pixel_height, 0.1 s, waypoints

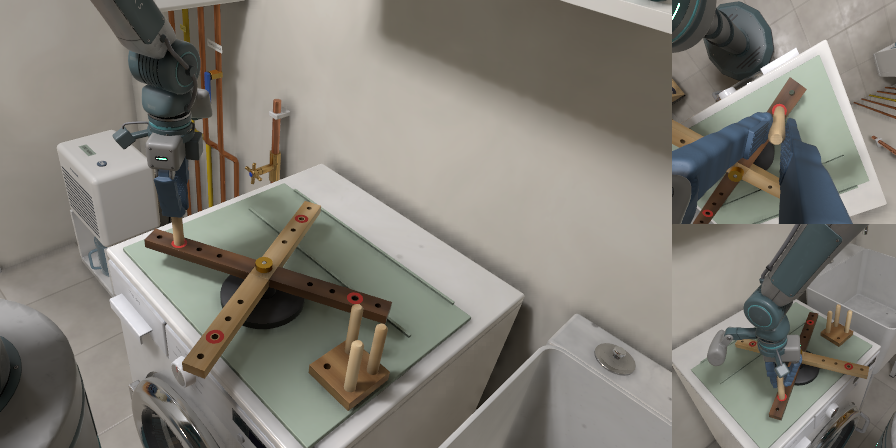R -214 559 762, 0 100 0, 2 0 100, 16. Camera 716, 6 60 80, 99 -10 0

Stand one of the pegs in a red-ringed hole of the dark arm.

R177203157500500500514
